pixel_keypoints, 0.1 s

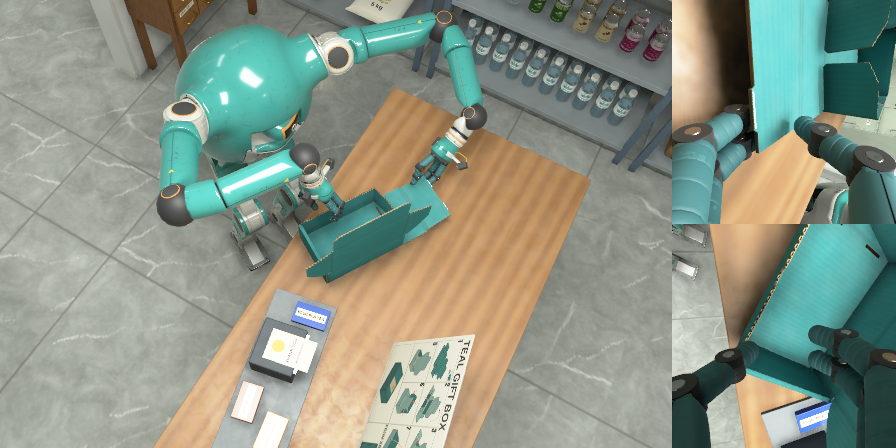R -30 -37 1613, 18 47 86, 87 34 -36, 40, tips 0 -29 145, 12 28 147, -12 28 147. L 233 -121 1782, -62 74 28, -55 -15 -82, 16, tips 0 17 145, 12 -17 147, -12 -16 146. Base. Camera 1572, 4 -44 -89

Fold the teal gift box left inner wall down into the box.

R483435503478479495503481500t500500500i500500499m500499500 L608387500577432498584437502t500502501i500497500m500498500 B500500500
